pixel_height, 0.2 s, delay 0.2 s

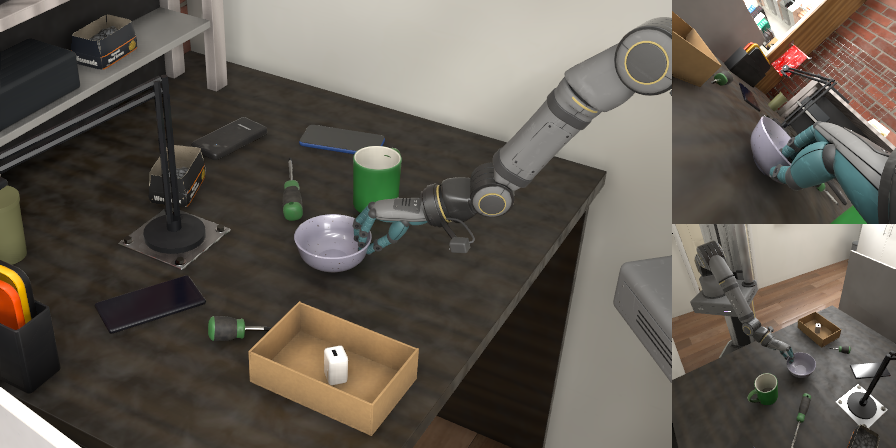R 60 926 1284, -46 88 7, -87 -47 14, 0, tips 13 34 104, 18 44 105, 4 46 105. Camera 963, 1 57 82, 100 -1 0

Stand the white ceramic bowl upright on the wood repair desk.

R366239050500500504501t503526486i498482491m500491495
